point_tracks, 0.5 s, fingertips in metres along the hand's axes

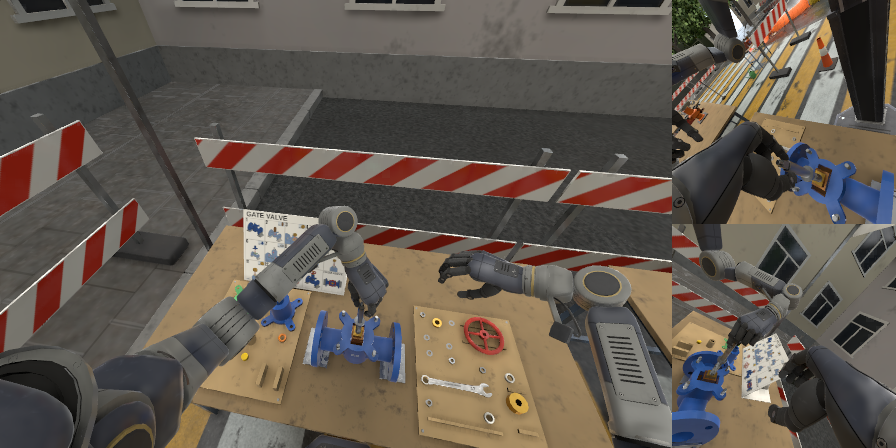R 271 142 591, -38 46 80, -75 -66 2, 40, tips 15 19 125, 21 74 126, 4 75 125, -12 75 122, -27 77 109. L 66 208 638, 0 71 71, -66 -53 53, 9, tips 16 -31 125, 15 -64 126, 7 -45 62, -10 -43 55, -22 -42 51. Base. Camera 1641, 0 -71 -70
0: (499.1, 267.9, 0.495)
1: (462.4, 293.3, 0.591)
2: (442.4, 276.0, 0.591)
3 thumb: (0.015, 0.019, 0.125)
4 index: (0.021, 0.074, 0.126)
5 middle: (0.004, 0.075, 0.125)
6 ring: (-0.012, 0.075, 0.122)
7 little: (-0.027, 0.077, 0.109)
10: (365.7, 279.9, 0.554)
11: (357.3, 302.4, 0.646)
12: (365.5, 310.6, 0.631)
13 thumb: (0.016, -0.031, 0.125)
14 index: (0.015, -0.064, 0.126)
15 middle: (0.007, -0.045, 0.062)
16 ring: (-0.010, -0.043, 0.055)
17 little: (-0.022, -0.042, 0.051)
base: (0.000, 0.000, 0.000)

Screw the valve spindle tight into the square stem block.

0: (498.8, 268.0, 0.494)
1: (462.1, 293.4, 0.590)
2: (442.2, 276.2, 0.591)
7 little: (-0.028, 0.077, 0.109)
10: (364.3, 279.3, 0.554)
11: (354.0, 307.3, 0.636)
12: (366.9, 304.8, 0.641)
13 thumb: (0.015, -0.027, 0.125)
14 index: (0.015, -0.066, 0.126)
15 middle: (0.007, -0.044, 0.071)
16 ring: (-0.010, -0.041, 0.062)
17 little: (-0.022, -0.040, 0.058)
